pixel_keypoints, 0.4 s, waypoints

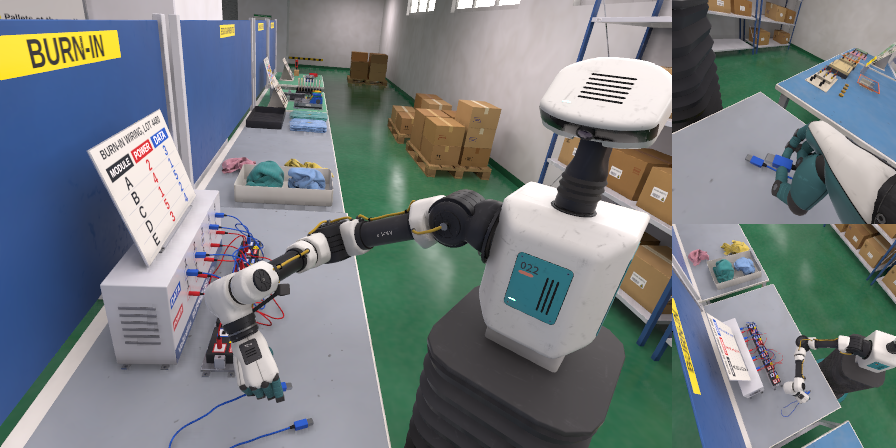R -117 339 819, 23 81 54, 35 45 -82, 4, tips 18 33 107, 19 58 109, 6 45 62, -10 43 55, -22 42 50. Base. Camera 1619, 8 -89 -44

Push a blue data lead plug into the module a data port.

R429681424424748412426760416t501514493i503486491m500500500r500500500l500500500 B500500500
